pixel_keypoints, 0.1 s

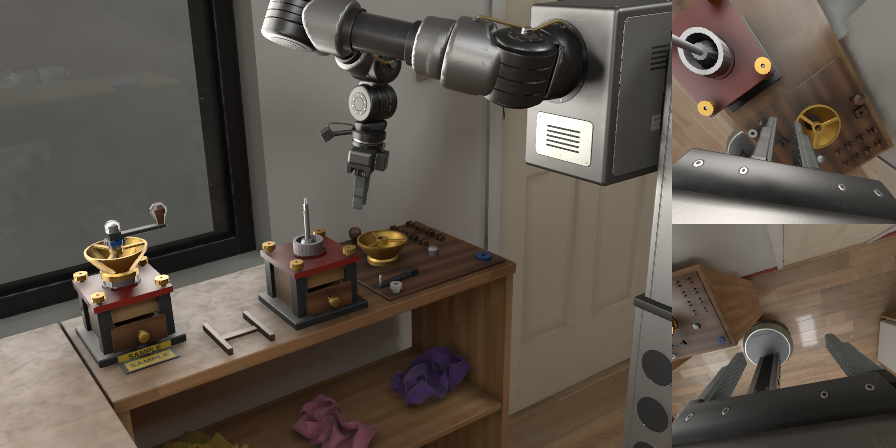R 546 -351 1755, 5 94 35, 85 -22 47, 110. L 49 -48 1552, -11 91 39, 28 -35 90, 22. Base. Camera 674, -5 -94 -35

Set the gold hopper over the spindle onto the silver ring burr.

R733197501711281500749270500 L540399529538475526535485527 B500500500
